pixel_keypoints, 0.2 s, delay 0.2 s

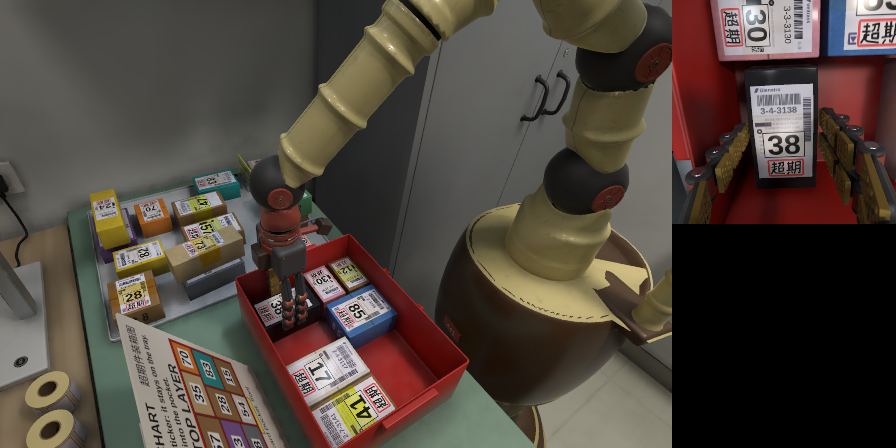R -100 151 752, -6 76 65, 53 57 -62, 71. Base. Camera 672, 5 -76 -65

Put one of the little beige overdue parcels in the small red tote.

R452563470438587483459644499 B500500500
